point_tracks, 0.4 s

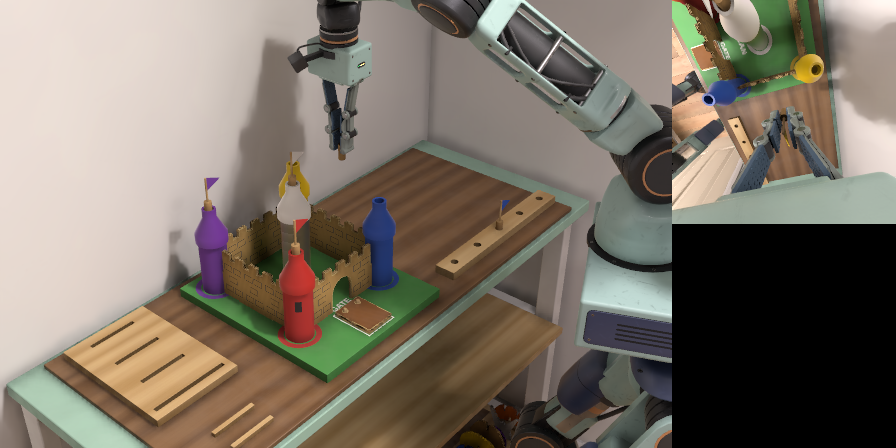R 10 -147 1629, 3 84 54, -75 -34 57, 12. Base. Camera 986, -2 -84 -54
0: (338.9, 74.8, 1.564)
1: (347.4, 141.2, 1.620)
2: (333.6, 135.8, 1.638)
base: (0.000, 0.000, 0.000)

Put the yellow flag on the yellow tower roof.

0: (289.2, 64.7, 1.563)
1: (298.0, 131.3, 1.620)
2: (286.1, 126.5, 1.636)
